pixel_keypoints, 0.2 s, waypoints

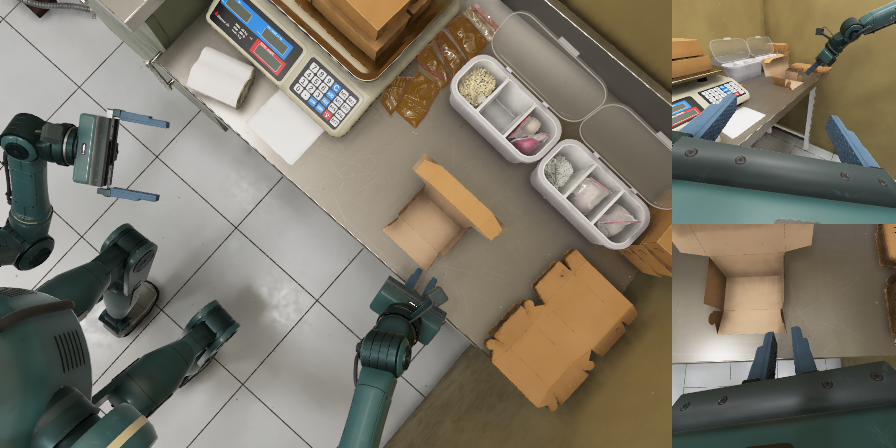R 155 99 952, 40 -42 81, 83 54 -13, 19. L -296 -104 886, 98 17 7, -18 97 14, 110. Camera 1014, 1 -9 -100

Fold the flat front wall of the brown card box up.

R572620544582557539600575539 L247385500
